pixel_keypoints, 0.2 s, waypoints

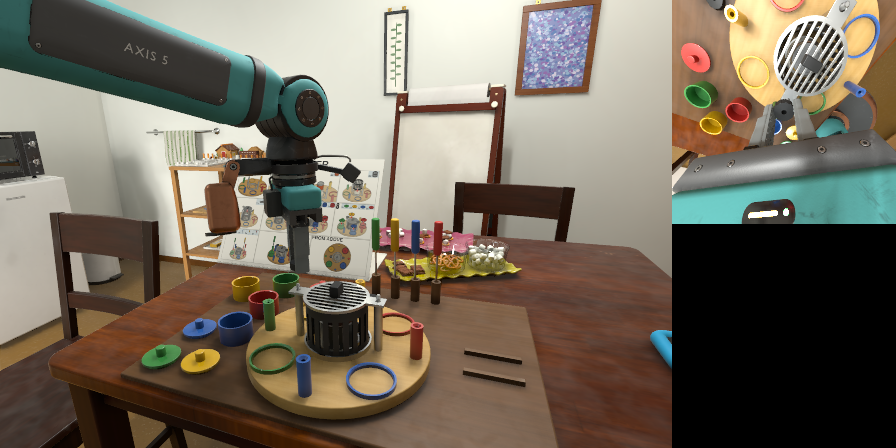R -57 57 573, 3 96 27, 35 24 -91, 26. Camera 359, -3 -96 -27

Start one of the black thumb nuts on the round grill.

R456446493458555486463567501
